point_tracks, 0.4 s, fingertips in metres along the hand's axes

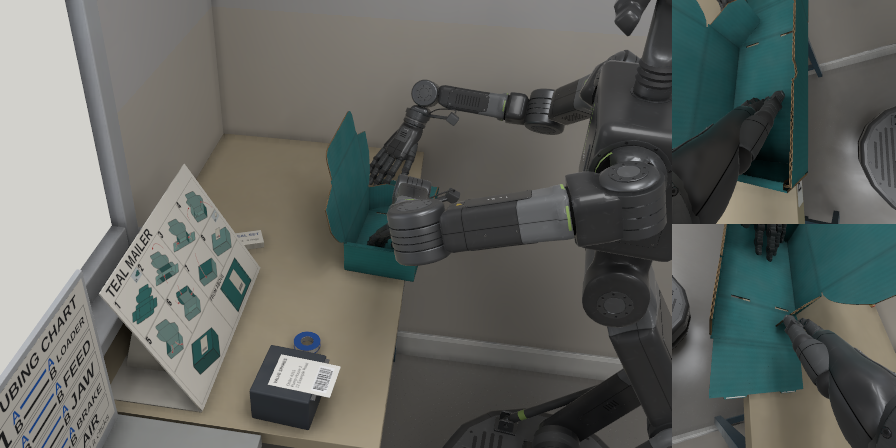R 183 -126 1966, 7 75 65, -70 50 -50, 30, tips 55 104 74, 27 143 97, 4 153 102, -18 145 98, -40 122 85. L 155 94 1679, 9 95 29, 30 26 -92, 30, tips 55 -104 74, 27 -141 100, 4 -157 97, -17 -144 98, -40 -123 85. Base. Camera 1901, 1 -81 -59
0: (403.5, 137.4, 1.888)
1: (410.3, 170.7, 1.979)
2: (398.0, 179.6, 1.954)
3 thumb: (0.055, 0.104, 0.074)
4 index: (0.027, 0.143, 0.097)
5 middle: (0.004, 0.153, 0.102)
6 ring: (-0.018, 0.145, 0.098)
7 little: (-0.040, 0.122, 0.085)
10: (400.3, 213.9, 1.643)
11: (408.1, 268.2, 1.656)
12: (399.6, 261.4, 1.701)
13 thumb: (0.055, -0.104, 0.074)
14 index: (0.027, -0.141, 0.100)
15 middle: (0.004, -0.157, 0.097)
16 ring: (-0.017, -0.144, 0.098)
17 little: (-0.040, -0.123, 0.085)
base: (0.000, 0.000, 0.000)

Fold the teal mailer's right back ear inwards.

0: (414.5, 149.0, 1.834)
1: (427.0, 182.2, 1.920)
2: (411.4, 190.5, 1.906)
3 thumb: (0.056, 0.104, 0.074)
4 index: (0.027, 0.143, 0.096)
6 ring: (-0.018, 0.144, 0.098)
10: (399.5, 220.6, 1.656)
11: (408.6, 274.1, 1.662)
12: (402.8, 270.9, 1.695)
14 index: (0.027, -0.143, 0.097)
15 middle: (0.005, -0.130, 0.121)
16 ring: (-0.018, -0.144, 0.097)
base: (0.000, 0.000, 0.001)
